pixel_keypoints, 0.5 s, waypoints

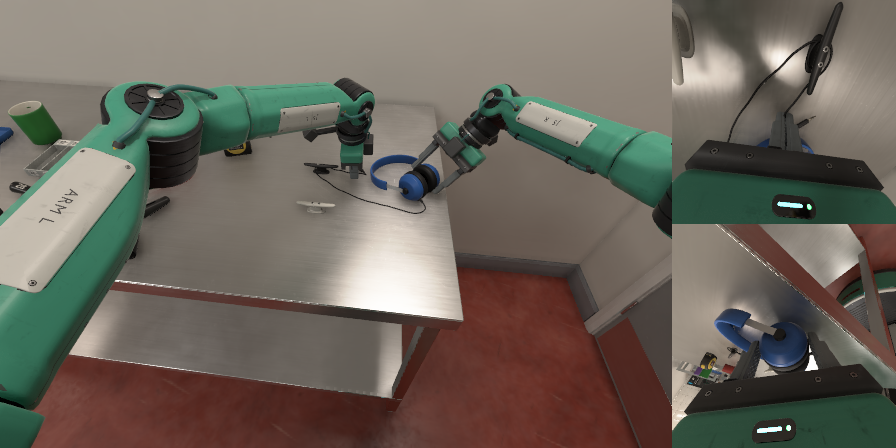R 218 -113 786, -58 59 56, 56 79 -25, 69. L 46 -127 816, 8 53 85, 9 -85 52, 1. Camera 1400, 0 -67 -75

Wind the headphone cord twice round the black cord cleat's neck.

R630373500579409499601447502 L490367455495431442490435449
